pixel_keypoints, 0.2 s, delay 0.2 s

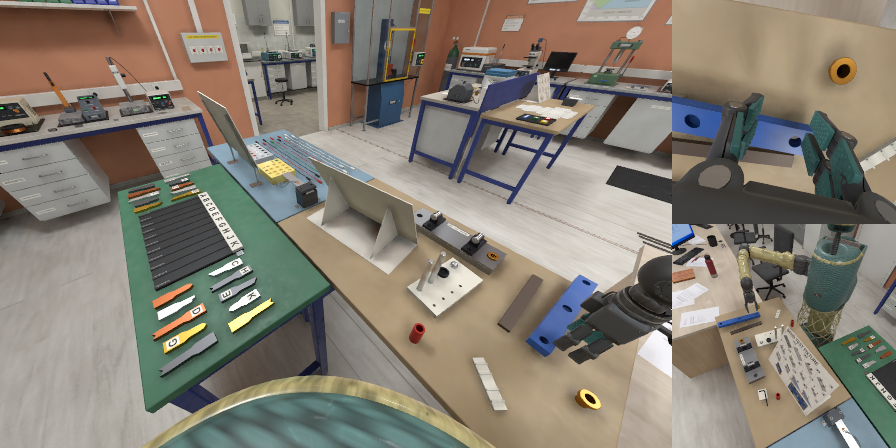R 545 264 505, 0 75 66, -86 33 -38, 58. Base. Camera 612, 0 -76 -65

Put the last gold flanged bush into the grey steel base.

R844735318789744352774781342 B500500500
